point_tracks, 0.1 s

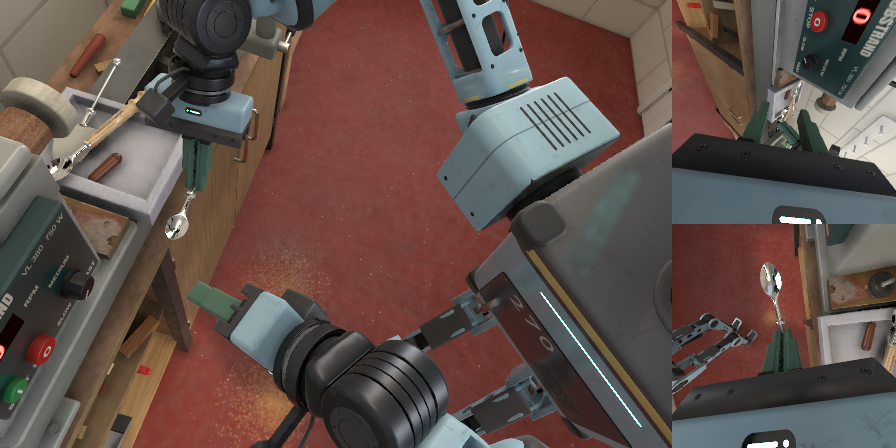R -180 -59 586, -23 75 61, -97 -24 -8, 2. L -120 84 458, -75 -22 62, -39 -61 -69, 40. Camera 798, 22 -45 -87
0: (200.3, 91.0, 0.512)
1: (204.1, 179.8, 0.587)
2: (186.9, 175.5, 0.585)
10: (299.0, 354.1, 0.383)
11: (197.9, 291.4, 0.437)
12: (232.1, 320.5, 0.478)

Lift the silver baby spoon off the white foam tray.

0: (202.9, 118.2, 0.481)
1: (207.6, 208.8, 0.555)
2: (191.1, 205.2, 0.553)
10: (298.8, 354.6, 0.383)
11: (197.7, 291.8, 0.437)
12: (231.9, 320.8, 0.478)
